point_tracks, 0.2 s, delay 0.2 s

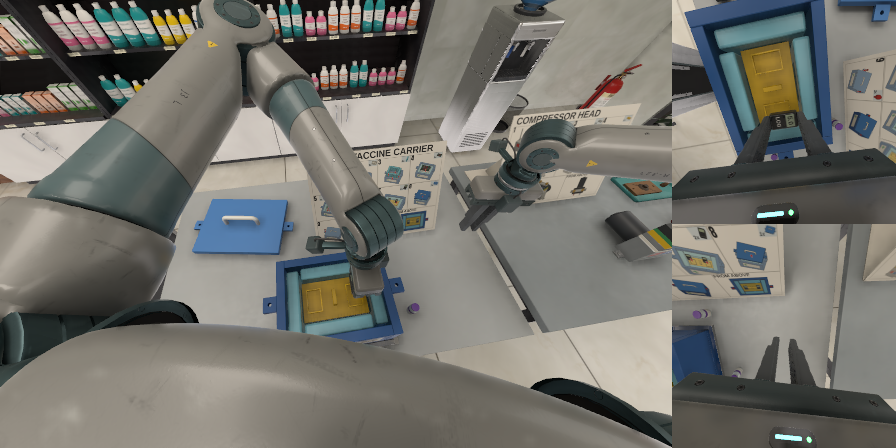R 361 3 606, 0 53 85, 100 2 -1, 18. L 49 138 536, 0 52 85, -12 -85 52, 49. Base. Camera 693, 0 -53 -85
0: (495.4, 196.2, 0.504)
1: (461.3, 224.1, 0.606)
2: (475.4, 224.4, 0.606)
10: (360.4, 261.9, 0.433)
11: (353.3, 266.9, 0.554)
12: (358.1, 295.3, 0.518)
base: (0.000, 0.000, 0.000)

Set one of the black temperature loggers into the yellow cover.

0: (495.0, 196.0, 0.504)
1: (461.0, 223.9, 0.606)
2: (475.2, 224.2, 0.606)
10: (359.5, 271.7, 0.442)
11: (352.7, 276.1, 0.561)
12: (357.8, 301.8, 0.528)
